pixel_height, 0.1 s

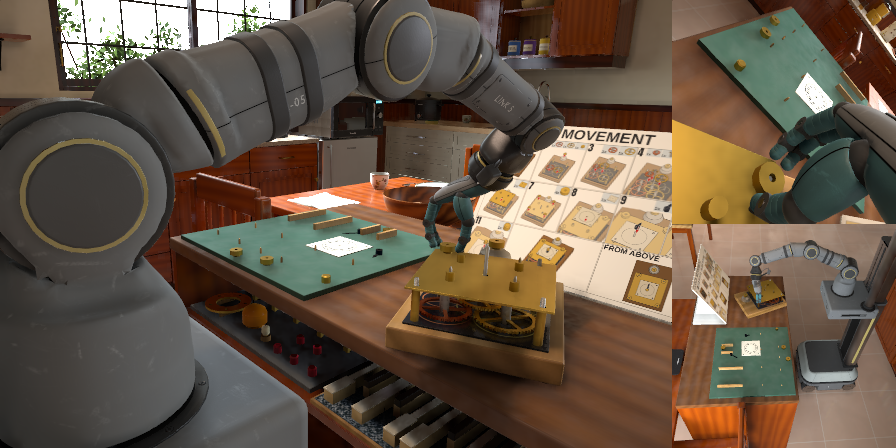R 176 224 728, 0 100 0, -67 0 74, 31, tips 13 18 104, 20 61 106, 5 61 105. Base. Camera 323, 0 26 97, 100 -1 0

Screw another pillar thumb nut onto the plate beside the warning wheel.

R447243097500500500501t500500500i500500500m500500500 B500500500
